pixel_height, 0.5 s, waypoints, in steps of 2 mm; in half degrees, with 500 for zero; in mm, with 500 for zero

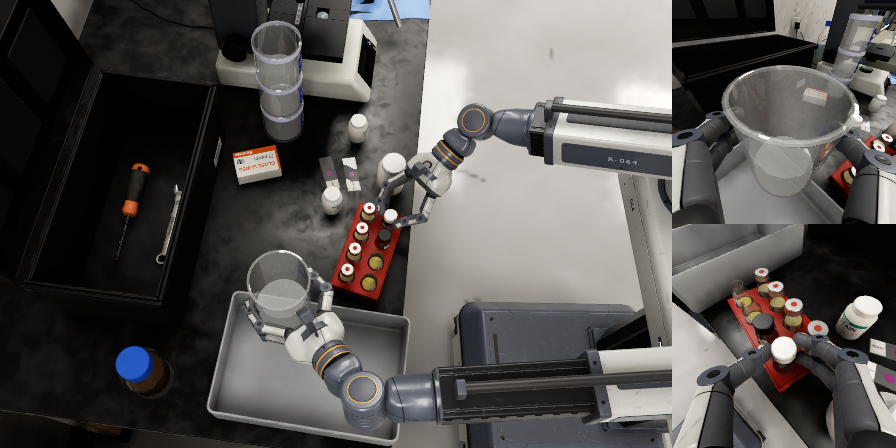R 142 1118 521, -61 61 -51, -64 0 77, 21, tips 0 -20 145, 12 18 146, -12 20 147. L -65 986 317, -53 36 77, 82 0 57, 91, tips 0 58 145, 12 -51 146, -12 -50 146. Camera 2033, 3 91 41, 100 -3 0

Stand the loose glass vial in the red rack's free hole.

R391215457500500500502t500499500i500502500m500502500 L279291524500500500485t500490501i500511500m500510500
